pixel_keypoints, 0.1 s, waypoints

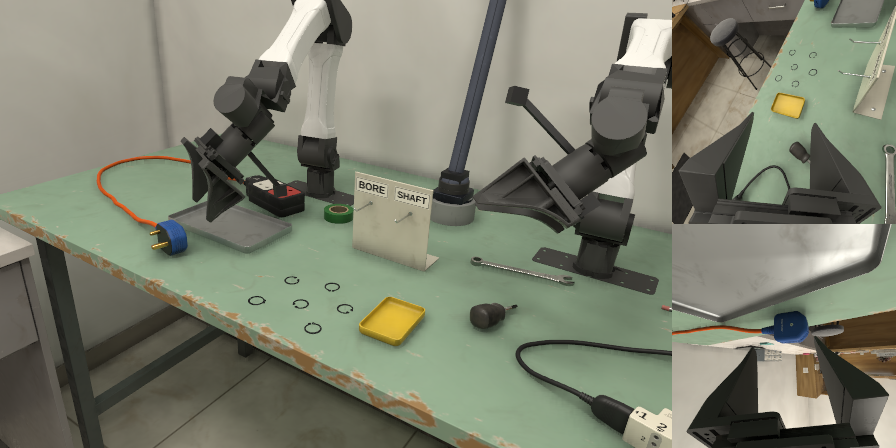R -238 -33 989, -69 72 0, 50 48 -72, 75. L 201 -34 740, -80 58 18, 28 8 96, 75. Camera 458, 2 -91 -41

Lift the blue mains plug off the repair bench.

R413402497359456496377491497 L721382501646467500644454500
